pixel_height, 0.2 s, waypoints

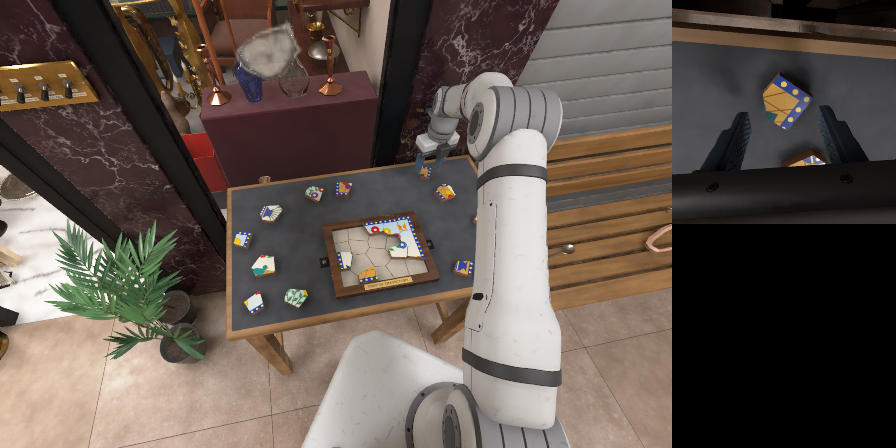R 281 695 667, 0 100 0, 94 0 35, 60. Base. Head 26 57. Camera 739, 0 84 55, 100 0 0

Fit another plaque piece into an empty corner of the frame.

R427165040501500500501 B500500500 E499500
